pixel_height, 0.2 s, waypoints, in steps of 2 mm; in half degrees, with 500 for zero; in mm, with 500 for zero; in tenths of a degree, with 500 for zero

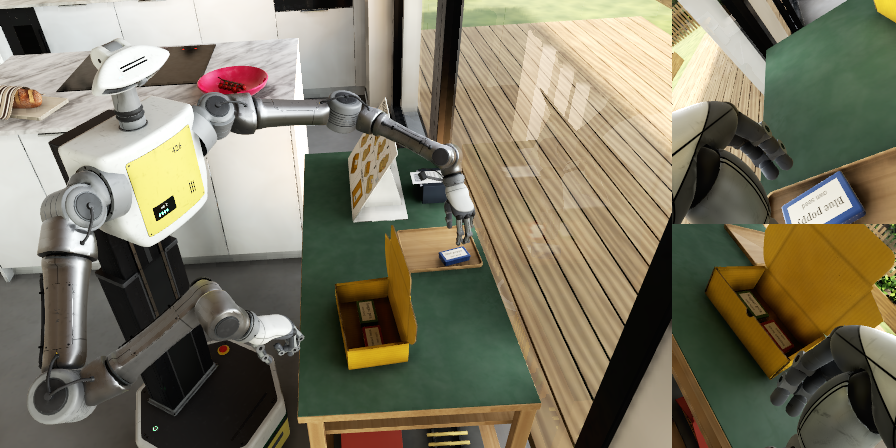R -182 979 785, 0 100 0, 86 0 52, 35, tips 14 25 134, 25 76 136, 6 76 135, -11 43 71. L 310 1048 1278, -1 100 -1, -32 0 95, 64, tips 12 -11 134, 25 -91 136, 7 -91 136, -11 -43 72. Base. Camera 1967, -3 61 79, 100 5 0

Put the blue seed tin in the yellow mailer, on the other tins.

R277352494500500500501t500500500i500501500r500500499 L461231458501503500501t500500500i500500500m500500500r500500500 B500500500
